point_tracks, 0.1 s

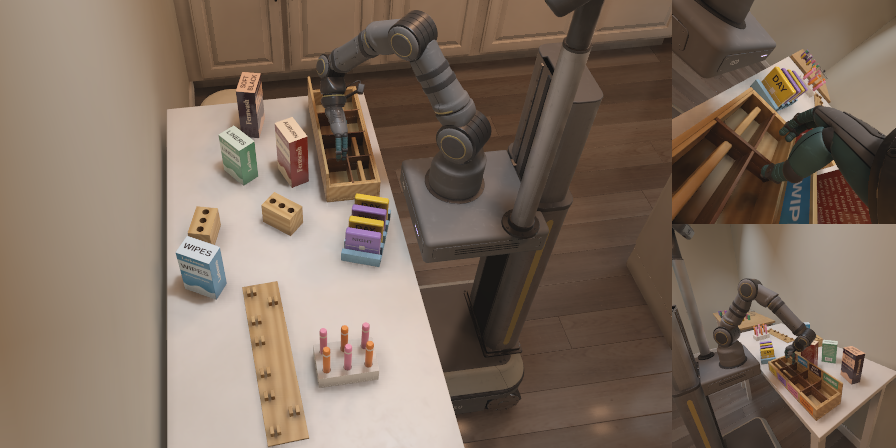R 12 -194 1855, 0 74 68, 9 67 -73, 48, tips 12 10 105, 18 70 105, 3 70 105. Base. Camera 1373, 1 -65 -76
0: (339.6, 110.8, 1.774)
1: (338.3, 141.7, 1.879)
2: (340.9, 157.0, 1.830)
3: (0.012, 0.010, 0.105)
4: (0.018, 0.070, 0.105)
5: (0.003, 0.070, 0.105)
base: (0.000, 0.000, 0.000)

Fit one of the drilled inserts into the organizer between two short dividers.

0: (340.7, 106.3, 1.725)
1: (339.6, 135.5, 1.840)
2: (341.0, 156.5, 1.774)
3: (0.012, -0.002, 0.104)
4: (0.018, 0.081, 0.105)
5: (0.003, 0.081, 0.105)
